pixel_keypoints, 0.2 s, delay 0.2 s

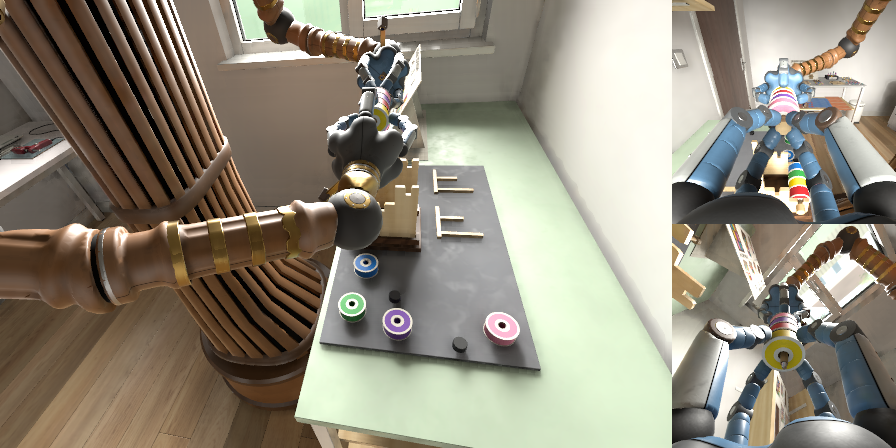R 73 -202 624, 18 -70 69, -12 -72 -69, 53, tips 0 -36 179, 36 0 178, 0 36 179, -37 0 178. L 94 -289 711, -18 67 -72, -77 -55 -32, 16, tips 0 17 179, 19 0 179, 0 -18 179, -17 0 179. Base. Camera 602, -11 -74 -66

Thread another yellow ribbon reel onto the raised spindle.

R529394498537371502535314495t500496500i503500500m500503501r496500501 L545278500537300503545309496t502485491i488500494m500524485r513500494 B500500500
